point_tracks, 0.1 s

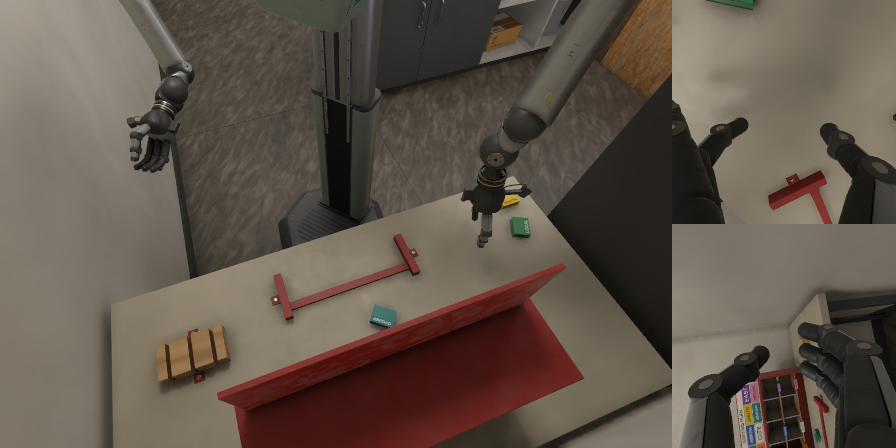R -507 -164 924, -20 91 -36, 5 38 93, 30, tips 0 -24 144, 23 23 146, 0 23 147, -23 23 147. L 364 10 908, 10 70 71, -10 71 -69, 74, tips 0 47 145, 23 -100 131, 0 -45 147, -23 -102 129. Base. Camera 858, -2 -53 -85
0: (157.6, 122.7, 0.967)
1: (134.9, 154.8, 0.901)
2: (145.5, 165.1, 0.947)
3: (0.000, -0.024, 0.144)
4: (0.023, 0.023, 0.146)
5: (0.000, 0.023, 0.147)
6: (-0.023, 0.023, 0.147)
10: (486.9, 191.0, 0.823)
11: (480.6, 240.6, 0.875)
12: (474.2, 214.2, 0.940)
13: (0.000, 0.047, 0.145)
14: (0.023, -0.100, 0.131)
15: (0.000, -0.045, 0.147)
16: (-0.023, -0.102, 0.129)
base: (0.000, 0.000, 0.000)

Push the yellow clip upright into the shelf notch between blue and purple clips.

0: (157.6, 122.9, 0.967)
1: (134.7, 154.9, 0.900)
2: (145.5, 165.3, 0.947)
3: (0.000, -0.025, 0.145)
5: (0.000, 0.024, 0.147)
6: (-0.023, 0.022, 0.146)
10: (502.2, 180.6, 0.840)
11: (486.0, 227.5, 0.903)
12: (492.2, 202.7, 0.957)
14: (0.023, -0.103, 0.129)
15: (0.000, -0.046, 0.147)
